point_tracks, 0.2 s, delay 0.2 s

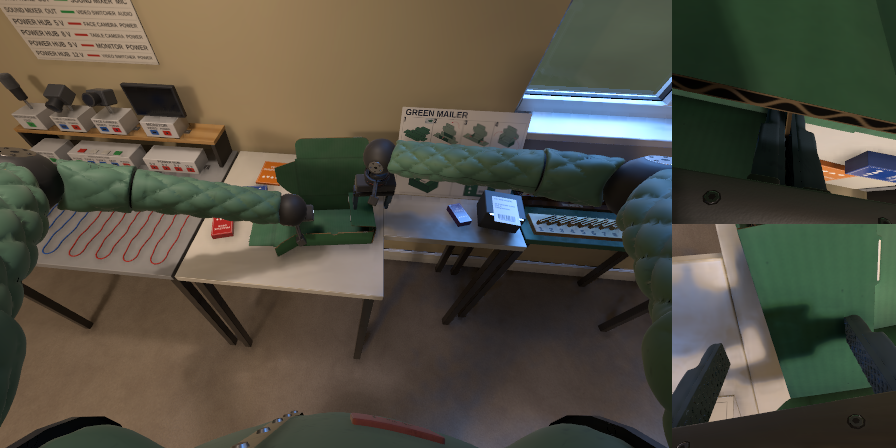R 109 -61 897, -2 53 85, -100 3 -4, 87. L -126 -26 955, -3 5 100, -100 4 -3, 2. Base. Head 0 50. Camera 754, 0 -64 -77
0: (374.9, 178.6, 0.795)
1: (386.6, 203.2, 0.899)
2: (352.7, 204.2, 0.895)
10: (293.3, 212.2, 0.835)
11: (294.2, 215.3, 0.955)
12: (300.8, 215.1, 0.956)
base: (0.000, 0.000, 0.000)
head: (-0.002, 0.872)

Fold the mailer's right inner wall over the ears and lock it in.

0: (371.1, 197.4, 0.814)
1: (379.0, 211.3, 0.930)
2: (352.9, 212.3, 0.927)
10: (293.8, 211.0, 0.835)
11: (294.9, 215.0, 0.955)
12: (300.9, 214.8, 0.955)
base: (0.000, 0.000, 0.001)
